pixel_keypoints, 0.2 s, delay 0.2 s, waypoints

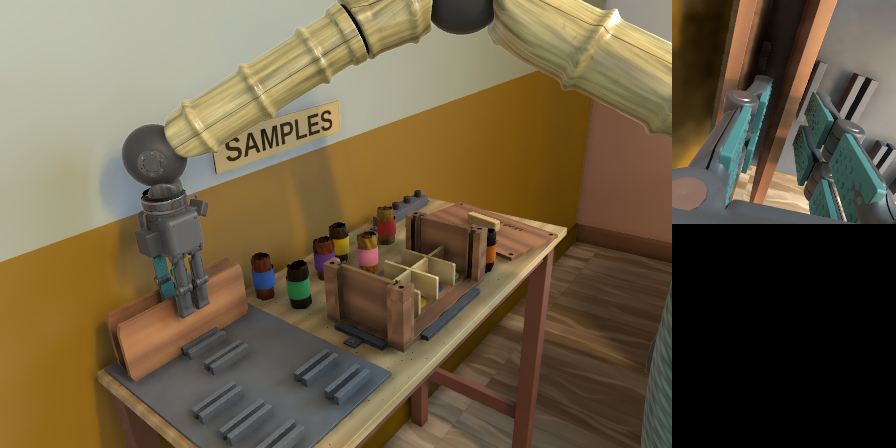R -238 115 817, 6 91 40, 77 21 -60, 30. Camera 507, -6 -91 -40

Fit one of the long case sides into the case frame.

R335504500
